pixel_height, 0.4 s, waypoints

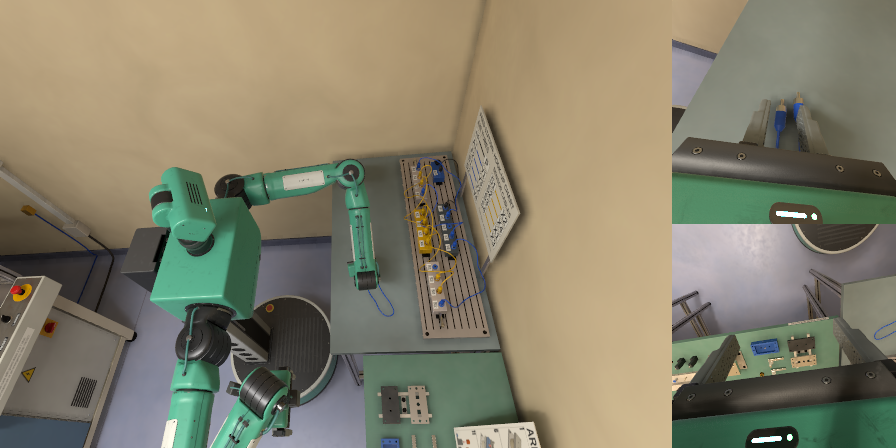R -229 926 96, 0 100 0, 0 0 100, 110. L -53 1250 657, -11 64 76, 99 0 15, 32. Base. Camera 1298, -10 83 55, 99 12 0

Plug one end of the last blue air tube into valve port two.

R288403372 L359259034500498500495 B500500500
